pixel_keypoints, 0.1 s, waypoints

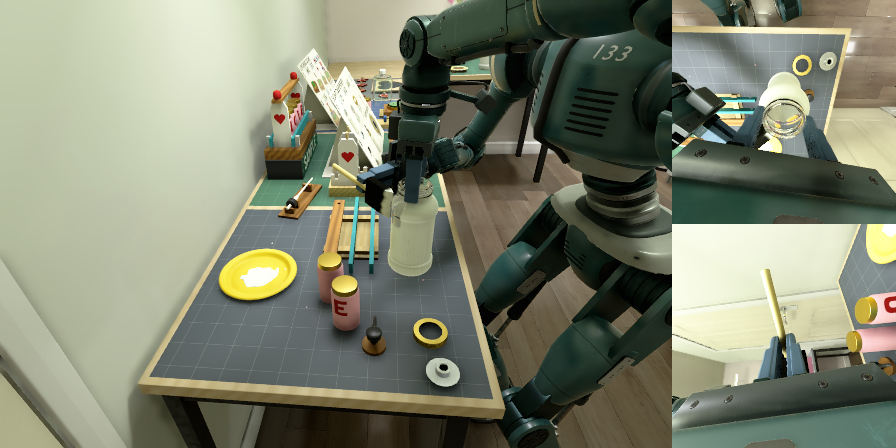R 53 -76 715, -82 32 -47, -3 80 60, 9. L 125 -61 613, 2 84 54, -32 52 -79, 54. Base. Camera 1316, -5 -84 -54

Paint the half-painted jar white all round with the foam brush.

R574413500528430504528444496 L585329500563450526591432481 B500499500
